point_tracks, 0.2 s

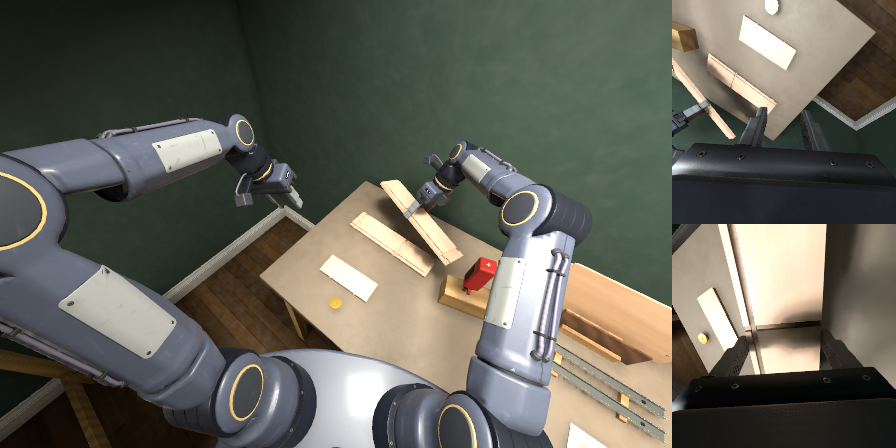R 267 -40 818, -36 61 70, 79 -20 58, 90. L -118 -53 630, 34 47 82, -92 -1 39, 42. Base. Camera 1583, 0 -63 -78
0: (440.5, 184.4, 0.734)
1: (405.9, 213.7, 0.786)
2: (426.0, 208.0, 0.850)
10: (260.8, 171.8, 0.532)
11: (278.3, 202.3, 0.642)
12: (299.0, 201.7, 0.618)
base: (0.000, 0.000, 0.000)

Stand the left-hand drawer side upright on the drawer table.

0: (428.0, 184.2, 0.721)
1: (388.6, 206.7, 0.769)
2: (408.2, 209.1, 0.830)
10: (279.1, 176.3, 0.581)
11: (297.0, 201.3, 0.692)
12: (315.8, 200.0, 0.663)
